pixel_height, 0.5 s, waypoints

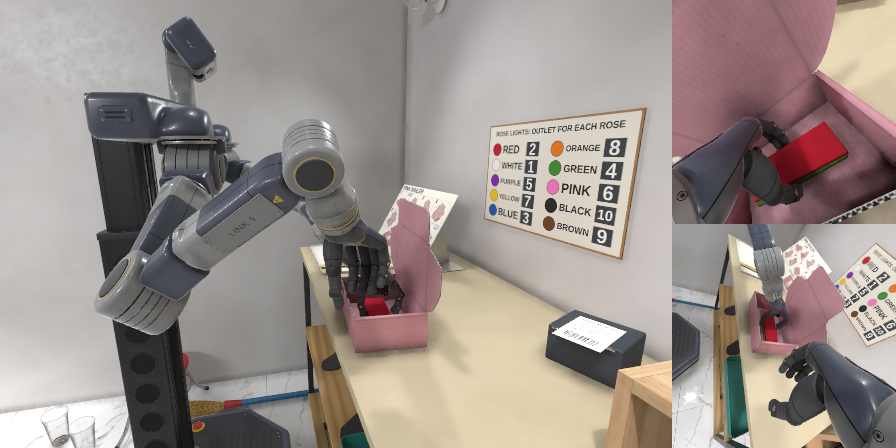R 14 213 490, 0 100 0, 47 0 88, 42, tips 15 18 124, 21 75 126, 4 75 126, -12 76 121, -27 77 109. L 97 382 770, 0 100 0, -99 0 -12, 64, tips 15 -7 124, 24 -86 125, 7 -85 125, -10 -41 62, -22 -39 56. Base. Camera 414, 0 21 98, 100 2 0

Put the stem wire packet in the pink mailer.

R347291201500500500499t500500500i500501500r500500500l500500500 L378296065500500500499t500499500i500500500m500500500r500500504l500500503 B500500500
